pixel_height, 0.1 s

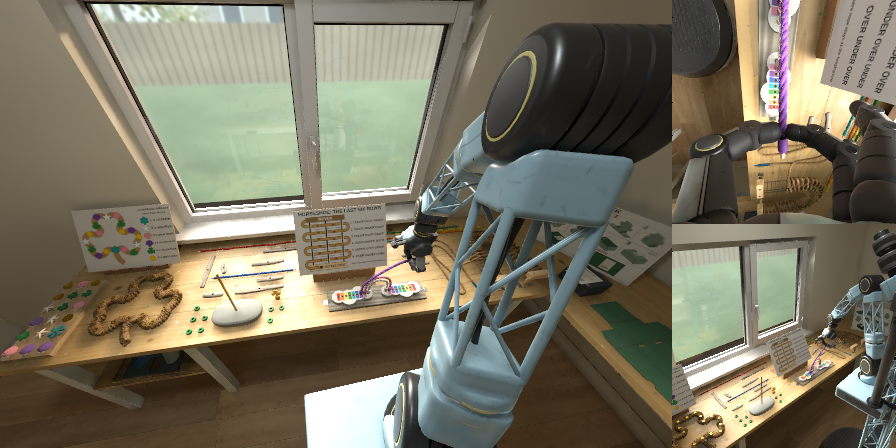R 290 674 577, 3 99 15, -19 -15 97, 3, tips 0 -15 158, 30 94 176, 0 11 160, -30 97 175. Base. Camera 906, 0 65 76, 100 0 0

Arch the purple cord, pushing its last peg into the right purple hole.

R410262216495504520497t500516490i500500500m500474482r500498501
